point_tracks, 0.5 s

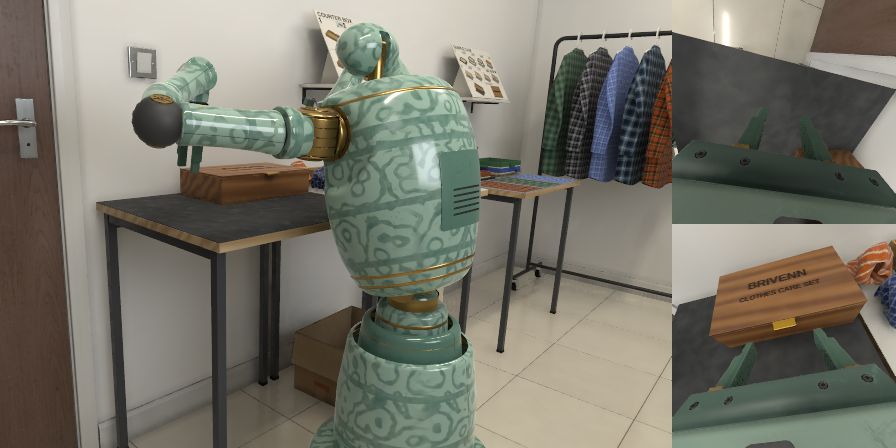R -136 -214 1553, -61 46 65, 66 -15 73, 80. L -357 -144 1265, -19 92 35, -73 -37 58, 45. Base. Camera 1094, 4 -97 -22
0: (312.8, 127.8, 1.476)
1: (276.7, 151.7, 1.516)
2: (301.2, 150.2, 1.590)
10: (191.9, 114.5, 1.223)
11: (179.9, 159.7, 1.284)
12: (195.0, 167.8, 1.246)
base: (0.000, 0.000, 0.000)

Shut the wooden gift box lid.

0: (317.3, 120.1, 1.467)
1: (280.8, 144.4, 1.508)
2: (305.2, 143.3, 1.581)
